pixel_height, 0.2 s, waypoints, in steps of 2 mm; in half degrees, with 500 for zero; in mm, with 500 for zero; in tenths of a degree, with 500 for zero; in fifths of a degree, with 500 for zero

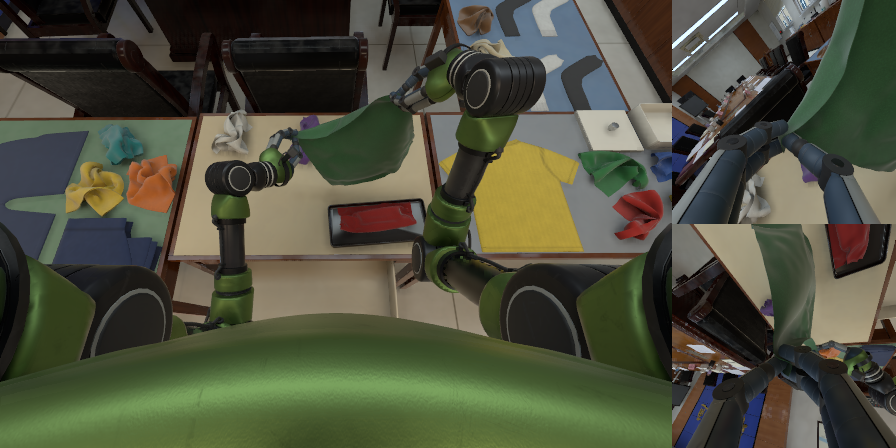R 135 438 460, -52 77 37, -32 22 -92, 0, tips 0 -5 146, 12 3 148, -12 3 147. L -114 586 472, 25 24 94, 65 67 -35, 0, tips 0 4 146, 12 -4 147, -12 -5 147. Base. Head 0 69. Camera 1638, 0 93 36, 100 0 0

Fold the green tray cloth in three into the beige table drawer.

R402103593506518494500t500515492i500487494m500489495 L287134536501497517500t500484492i500513494m500511495 B500500500
